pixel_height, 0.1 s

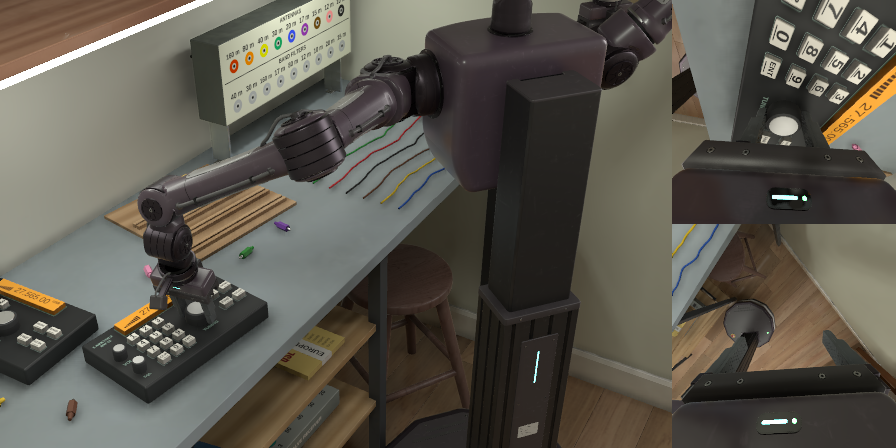R 589 710 1843, 0 100 0, 95 0 31, 110. L -288 978 1252, 9 96 26, -93 -1 36, 49. Base. Camera 1038, -1 53 85, 100 3 0

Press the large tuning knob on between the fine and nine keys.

R597053329500500500500 L197316051499500499490 B500500500
